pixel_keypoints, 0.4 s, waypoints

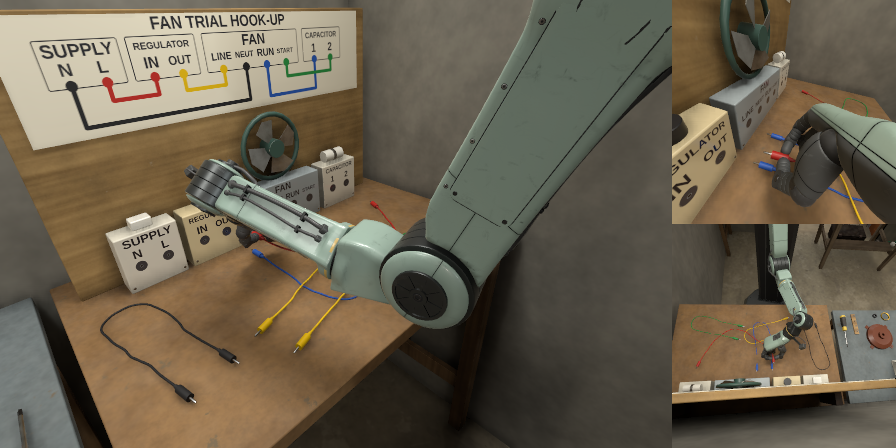R -164 34 794, -27 63 73, 73 -36 58, 0, tips 23 42 129, 25 67 131, 8 54 76, -13 52 67. Base. Camera 465, -4 -88 -48

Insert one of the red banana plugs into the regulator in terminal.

R387479448383536458391532457t501510496i501491495m500500500r500500500 B500500500
